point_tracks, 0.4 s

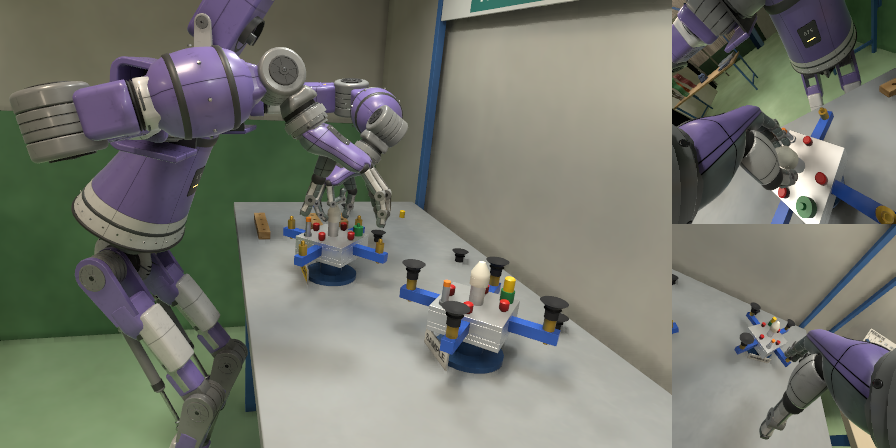R 11 -18 766, -6 95 31, 99 10 -10, 96, tips 15 -12 123, 21 106 124, 4 106 125, -13 107 122. L -3 -24 1105, -5 95 32, 93 -7 36, 36, tips 15 -21 124, 24 -72 126, 6 -72 125, -10 -41 61. Base. Camera 468, 6 -95 -31
0: (347.5, 133.9, 0.729)
1: (305.3, 208.2, 0.772)
2: (379.5, 215.2, 0.760)
3: (0.015, -0.012, 0.123)
4: (0.021, 0.106, 0.124)
5: (0.004, 0.106, 0.125)
6: (-0.013, 0.107, 0.122)
10: (336.6, 159.3, 1.066)
11: (345.2, 211.5, 1.115)
12: (321.9, 213.1, 1.095)
13: (0.015, -0.021, 0.124)
14: (0.024, -0.072, 0.126)
15: (0.006, -0.072, 0.125)
16: (-0.010, -0.041, 0.061)
base: (0.000, 0.000, 0.000)

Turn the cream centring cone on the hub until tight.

0: (347.5, 133.6, 0.729)
1: (305.3, 208.0, 0.772)
2: (379.6, 215.0, 0.760)
10: (337.0, 159.4, 1.069)
11: (338.1, 209.5, 1.131)
12: (328.8, 215.7, 1.080)
13: (0.015, -0.022, 0.124)
14: (0.024, -0.073, 0.126)
16: (-0.010, -0.040, 0.066)
